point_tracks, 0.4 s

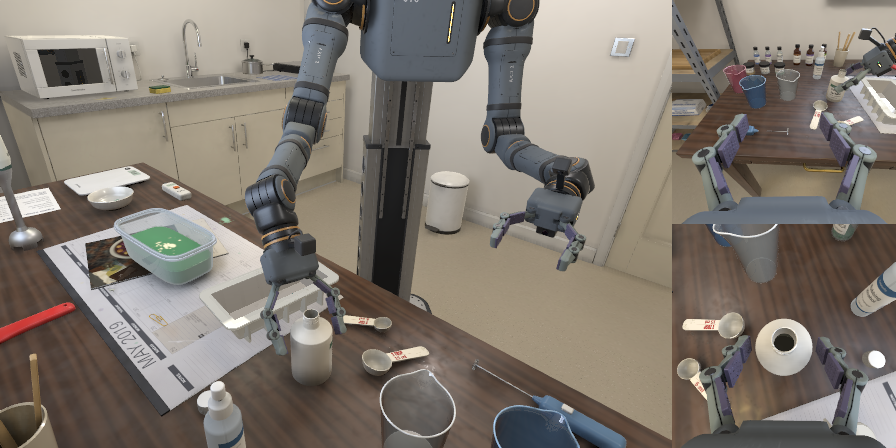R -38 173 607, 30 94 -18, -88 20 -43, 85. L 306 44 639, -62 57 -53, -76 -31 57, 92. Camera 501, 2 -89 -45
0: (288.3, 261.6, 0.629)
1: (340.5, 326.0, 0.630)
2: (277.8, 348.5, 0.585)
10: (551.5, 208.9, 0.703)
11: (491.7, 238.8, 0.671)
12: (564.5, 263.2, 0.608)

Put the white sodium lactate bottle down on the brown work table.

0: (286.2, 253.8, 0.632)
1: (339.4, 317.5, 0.635)
2: (274.1, 340.1, 0.587)
10: (551.4, 208.8, 0.703)
11: (491.7, 238.7, 0.671)
12: (564.5, 263.1, 0.608)
